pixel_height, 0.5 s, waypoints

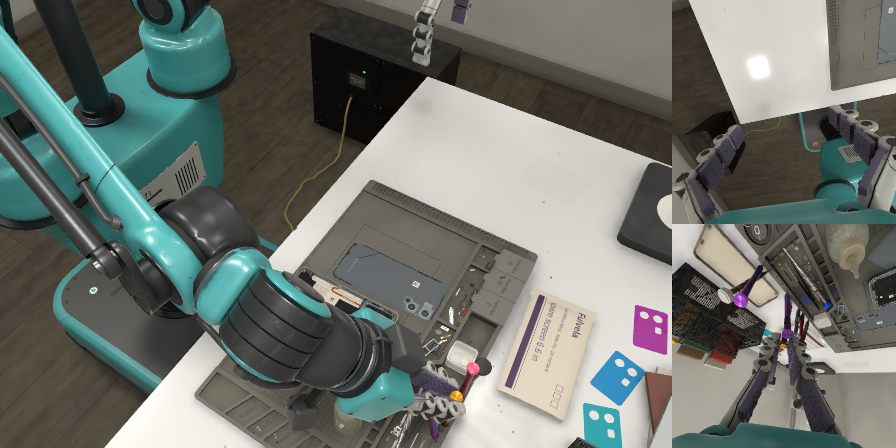R 109 577 227, 61 78 9, -16 1 99, 13. L 155 503 756, 0 100 0, -54 0 -84, 116. Camera 704, -1 78 62, 100 1 0

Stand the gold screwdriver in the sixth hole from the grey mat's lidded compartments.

R443398121500500500487 L439041201500500500500
